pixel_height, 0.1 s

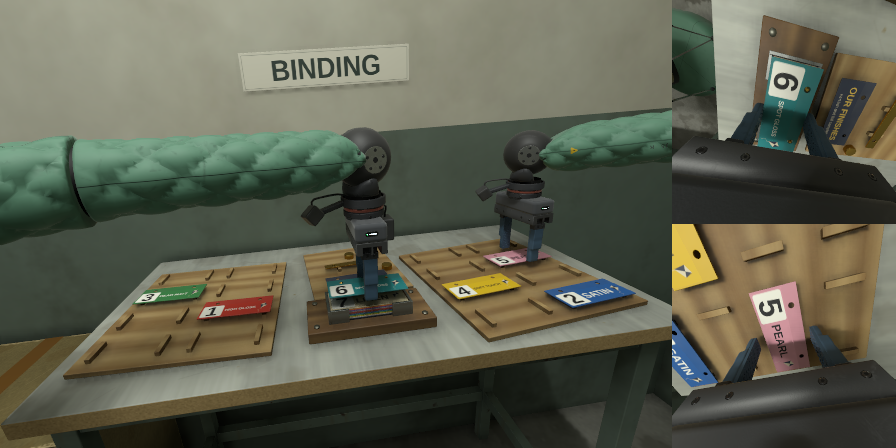R 381 295 650, 0 100 0, -22 0 97, 69. L 33 261 481, 0 100 0, -11 0 99, 55. Camera 331, -2 30 95, 100 7 0

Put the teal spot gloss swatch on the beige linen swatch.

R516251029500500500500 L366286061500500500497
